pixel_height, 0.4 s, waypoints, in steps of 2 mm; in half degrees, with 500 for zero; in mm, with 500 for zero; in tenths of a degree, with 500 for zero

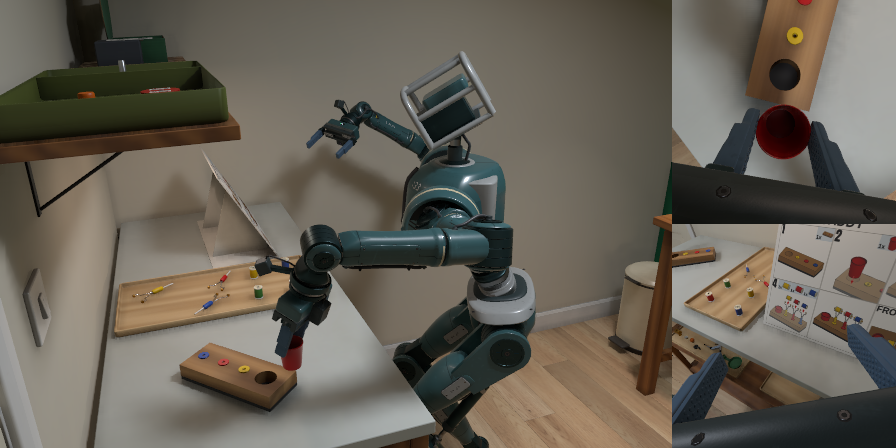R -54 427 1789, -60 42 -68, -79 -16 59, 110. L -104 559 876, -31 93 17, 47 0 88, 45. Base. Camera 1536, -1 36 93, 100 4 0

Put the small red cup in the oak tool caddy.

R323148554 L286346482499500500490 B500500500
